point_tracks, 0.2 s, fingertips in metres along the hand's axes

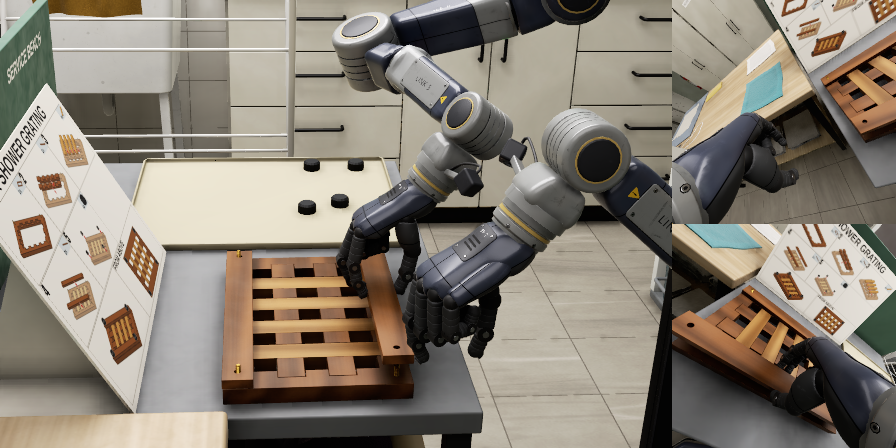R 57 78 1308, -2 93 37, -100 1 -8, 32, tips 15 23 124, 23 70 126, 6 70 125, -10 42 59, -22 41 53. L 113 123 1016, -2 91 41, 98 -7 20, 25, tips 14 -19 125, 15 -75 126, 7 -44 74, -10 -40 66, -21 -39 60. Base. Camera 1545, 2 -91 -41
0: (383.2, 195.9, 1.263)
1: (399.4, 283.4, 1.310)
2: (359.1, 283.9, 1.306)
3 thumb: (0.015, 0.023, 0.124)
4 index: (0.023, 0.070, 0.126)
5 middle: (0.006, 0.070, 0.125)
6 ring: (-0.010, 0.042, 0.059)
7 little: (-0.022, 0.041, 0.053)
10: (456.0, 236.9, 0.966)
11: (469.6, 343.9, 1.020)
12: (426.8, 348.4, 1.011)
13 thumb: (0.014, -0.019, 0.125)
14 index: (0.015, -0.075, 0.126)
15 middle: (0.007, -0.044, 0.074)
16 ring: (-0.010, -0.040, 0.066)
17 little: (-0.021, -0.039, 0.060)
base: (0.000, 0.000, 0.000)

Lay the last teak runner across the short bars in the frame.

0: (383.2, 195.6, 1.263)
1: (393.8, 283.2, 1.309)
2: (364.9, 283.5, 1.306)
3 thumb: (0.016, 0.032, 0.123)
4 index: (0.023, 0.065, 0.125)
5 middle: (0.006, 0.067, 0.124)
6 ring: (-0.010, 0.041, 0.059)
7 little: (-0.021, 0.041, 0.053)
10: (456.4, 237.3, 0.966)
11: (469.7, 344.4, 1.020)
12: (427.1, 348.7, 1.011)
13 thumb: (0.015, -0.020, 0.125)
15 middle: (0.007, -0.043, 0.074)
17 little: (-0.021, -0.039, 0.059)
